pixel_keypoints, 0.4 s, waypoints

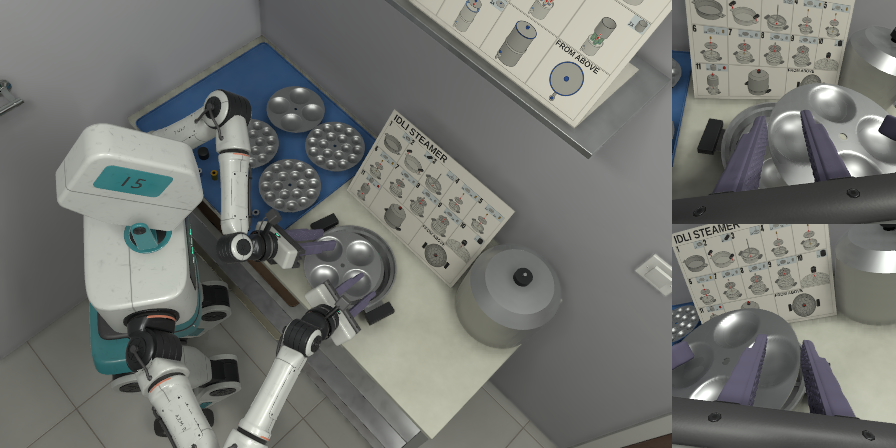R 64 146 1403, 51 -30 81, 55 84 -3, 39. L -28 38 1457, 72 -5 69, 61 52 -59, 39. Base. Camera 2394, 6 -46 -88

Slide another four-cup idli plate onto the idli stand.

R498621502517574502530602503 L449528498495533498482516496 B500500473
